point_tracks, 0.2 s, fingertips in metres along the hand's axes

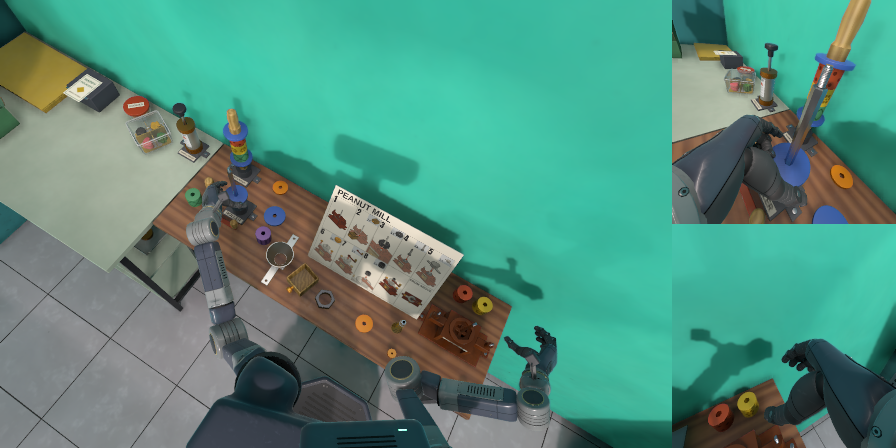R 513 307 1070, -16 -31 94, 97 -25 8, 74, tips 15 4 125, 21 92 126, 4 94 125, -12 93 122, -27 94 107. L -332 -97 1264, 47 -14 87, 68 69 -25, 63, tips 16 6 124, 15 -99 126, 6 -44 73, -10 -40 65, -21 -40 57. Base. Camera 1245, 9 -42 -90
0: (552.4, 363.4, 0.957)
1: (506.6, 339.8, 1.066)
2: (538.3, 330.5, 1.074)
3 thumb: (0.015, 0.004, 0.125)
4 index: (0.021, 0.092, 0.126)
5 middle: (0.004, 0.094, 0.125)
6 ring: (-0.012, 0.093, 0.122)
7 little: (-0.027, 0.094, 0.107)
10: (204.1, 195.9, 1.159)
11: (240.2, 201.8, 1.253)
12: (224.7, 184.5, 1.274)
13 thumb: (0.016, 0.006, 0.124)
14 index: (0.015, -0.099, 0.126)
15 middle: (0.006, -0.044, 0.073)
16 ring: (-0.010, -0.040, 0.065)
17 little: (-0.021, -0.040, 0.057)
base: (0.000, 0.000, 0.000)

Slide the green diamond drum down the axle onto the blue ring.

0: (547.4, 347.2, 1.010)
1: (503.1, 326.4, 1.111)
2: (526.4, 315.7, 1.124)
3 thumb: (0.016, 0.021, 0.125)
4 index: (0.021, 0.084, 0.126)
5 middle: (0.004, 0.087, 0.125)
6 ring: (-0.012, 0.092, 0.122)
10: (199.9, 197.4, 1.149)
11: (236.7, 202.7, 1.243)
12: (221.0, 185.7, 1.264)
13 thumb: (0.015, 0.006, 0.124)
15 middle: (0.006, -0.044, 0.075)
16 ring: (-0.010, -0.040, 0.067)
17 little: (-0.021, -0.039, 0.057)
